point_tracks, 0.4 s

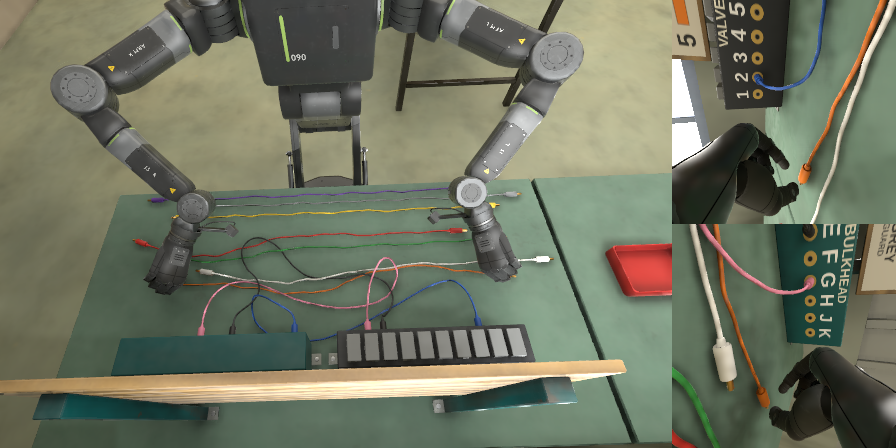R -419 141 826, -69 45 56, 14 85 -51, 9, tips 15 30 124, 15 64 125, 6 43 74, -10 41 66, -21 39 60. L 403 110 815, 73 45 51, 17 -85 50, 9, tips 15 -30 124, 15 -64 125, 6 -43 74, -10 -40 66, -21 -39 60. Base. Camera 809, -3 -50 -87
0: (183.5, 262.1, 0.759)
1: (162.1, 275.8, 0.833)
2: (160.6, 287.1, 0.818)
3: (0.015, 0.030, 0.124)
4: (0.015, 0.064, 0.125)
5: (0.006, 0.043, 0.074)
6: (-0.010, 0.041, 0.066)
7: (-0.021, 0.039, 0.060)
10: (478.3, 248.1, 0.753)
11: (503.8, 263.6, 0.822)
12: (504.7, 274.7, 0.807)
13: (0.015, -0.030, 0.124)
14: (0.015, -0.064, 0.125)
15: (0.006, -0.043, 0.074)
16: (-0.010, -0.040, 0.066)
17: (-0.021, -0.039, 0.060)
base: (0.000, 0.000, 0.000)

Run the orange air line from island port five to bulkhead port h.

0: (186.6, 265.6, 0.771)
1: (165.5, 277.8, 0.847)
2: (163.8, 289.0, 0.832)
3: (0.015, 0.029, 0.124)
10: (476.4, 252.1, 0.766)
11: (501.1, 266.5, 0.836)
12: (502.2, 277.6, 0.822)
17: (-0.021, -0.039, 0.059)
